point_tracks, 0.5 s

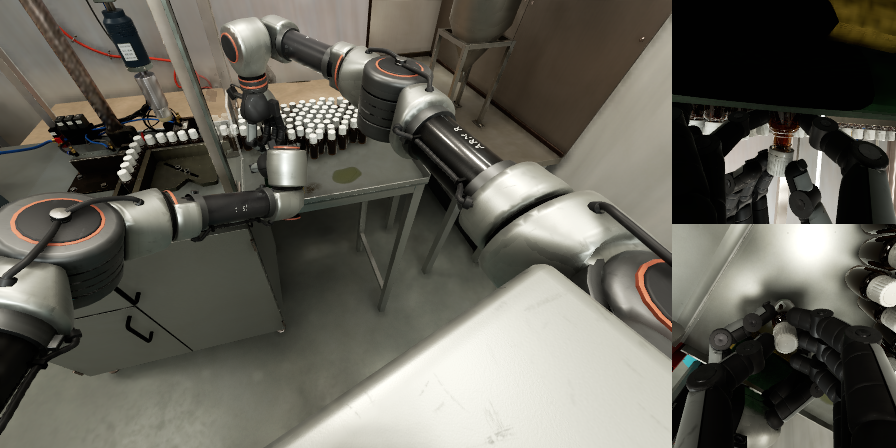R -179 -202 721, -1 65 76, 50 -66 56, 17, tips 0 -16 144, 23 11 145, 0 19 147, -23 11 145. L -176 -168 753, -35 -24 91, -91 33 -26, 23, tips 0 22 144, 23 -78 145, 0 -19 146, -23 -84 143. Camera 1368, 0 -65 -76
0: (256.5, 99.7, 0.629)
1: (261.6, 148.9, 0.710)
2: (270.7, 141.8, 0.731)
3: (0.000, -0.016, 0.144)
4: (0.023, 0.011, 0.145)
5: (0.000, 0.019, 0.147)
6: (-0.023, 0.011, 0.145)
10: (277.1, 163.0, 0.644)
11: (262.4, 163.3, 0.747)
12: (277.8, 158.9, 0.758)
13: (0.000, 0.022, 0.144)
14: (0.023, -0.078, 0.145)
15: (0.000, -0.019, 0.146)
16: (-0.023, -0.084, 0.143)

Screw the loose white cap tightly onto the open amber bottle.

0: (257.0, 103.6, 0.635)
1: (263.4, 150.2, 0.721)
2: (269.9, 146.5, 0.732)
3: (0.000, -0.010, 0.142)
5: (0.000, 0.009, 0.144)
10: (277.1, 163.0, 0.644)
11: (265.1, 162.5, 0.749)
12: (275.2, 159.6, 0.756)
13: (0.000, 0.013, 0.142)
15: (0.000, -0.008, 0.143)
16: (-0.023, -0.089, 0.139)
